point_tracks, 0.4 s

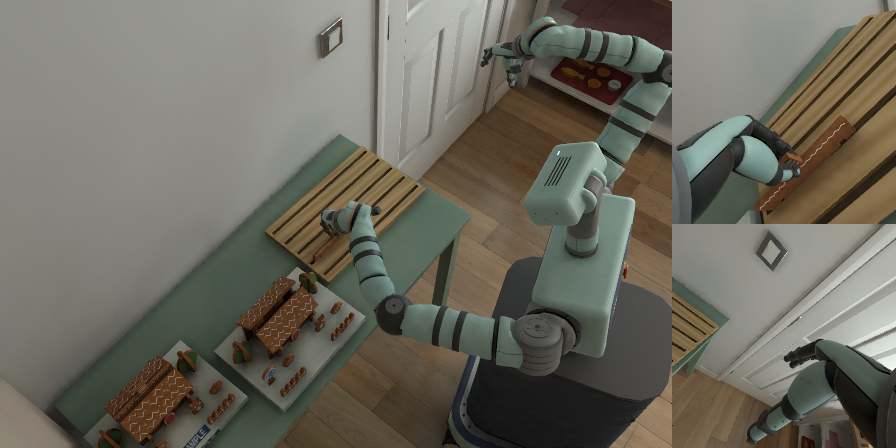R 412 -384 1743, 4 55 83, -59 -66 46, 81, tips 13 -10 103, 18 89 104, 3 90 105. L -5 21 1883, 4 55 83, 73 55 -40, 5, tips 13 -28 105, 18 -45 106, 3 -46 106. Base. Camera 1647, -4 -55 -83
0: (504.7, 35.6, 1.643)
1: (510.8, 83.5, 1.719)
2: (483.1, 61.5, 1.766)
3: (0.013, -0.010, 0.103)
4: (0.018, 0.089, 0.104)
5: (0.003, 0.090, 0.105)
10: (331.2, 205.8, 1.783)
11: (336.5, 233.2, 1.879)
12: (330.0, 228.2, 1.888)
13: (0.013, -0.028, 0.105)
14: (0.018, -0.045, 0.106)
15: (0.003, -0.046, 0.106)
base: (0.000, 0.000, 0.000)

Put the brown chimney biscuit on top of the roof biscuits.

0: (504.8, 35.6, 1.643)
1: (511.0, 83.5, 1.719)
2: (483.2, 61.5, 1.766)
10: (327.3, 197.3, 1.728)
11: (332.4, 225.5, 1.824)
12: (326.8, 221.3, 1.832)
13: (0.014, -0.040, 0.101)
14: (0.017, -0.039, 0.103)
15: (0.004, -0.040, 0.104)
